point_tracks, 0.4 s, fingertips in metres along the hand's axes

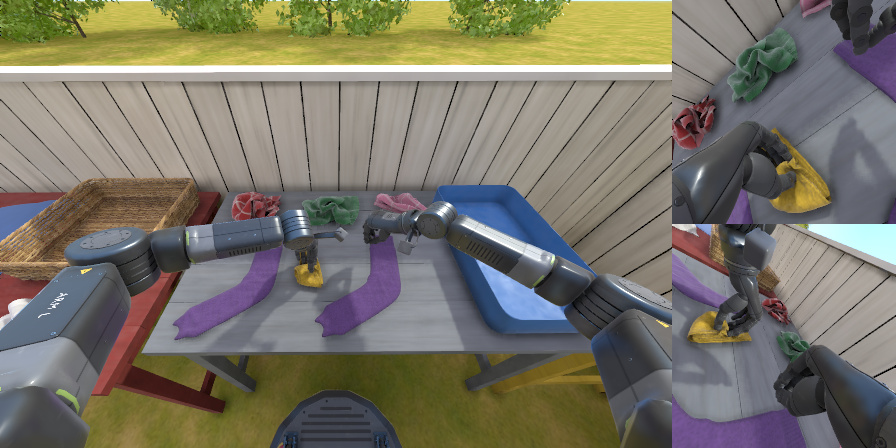R 103 49 681, -19 58 80, -76 -60 25, 0, tips 14 43 123, 22 51 126, 4 50 126, -13 51 122, -27 53 110. L -74 126 688, 0 86 51, 0 51 -86, 15, tips 15 -31 125, 21 -59 125, 4 -62 125, -13 -64 121, -28 -65 109. Base. Head 0 43. Camera 1386, 0 -70 -71
0: (383.3, 215.2, 0.586)
1: (371.6, 241.0, 0.678)
2: (366.4, 237.0, 0.683)
3 thumb: (0.014, 0.043, 0.123)
4 index: (0.022, 0.051, 0.126)
5 middle: (0.004, 0.050, 0.126)
6 ring: (-0.013, 0.051, 0.122)
7 little: (-0.027, 0.053, 0.110)
10: (308.7, 231.2, 0.627)
11: (310.5, 268.0, 0.673)
12: (311.6, 260.4, 0.703)
13 thumb: (0.015, -0.031, 0.125)
14 index: (0.021, -0.059, 0.125)
15 middle: (0.004, -0.062, 0.125)
16 ring: (-0.013, -0.064, 0.121)
17 little: (-0.028, -0.065, 0.109)
base: (0.000, 0.000, 0.000)
head: (-0.001, 0.751)

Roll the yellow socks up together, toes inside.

0: (383.2, 215.2, 0.585)
1: (371.6, 241.1, 0.678)
2: (366.2, 237.0, 0.683)
3 thumb: (0.015, 0.044, 0.122)
4 index: (0.022, 0.049, 0.125)
5 middle: (0.004, 0.050, 0.125)
10: (309.4, 230.3, 0.634)
11: (311.0, 266.9, 0.678)
12: (311.6, 262.9, 0.696)
13 thumb: (0.015, -0.039, 0.125)
14 index: (0.021, -0.051, 0.126)
15 middle: (0.004, -0.055, 0.125)
16 ring: (-0.013, -0.056, 0.121)
17 little: (-0.027, -0.057, 0.109)
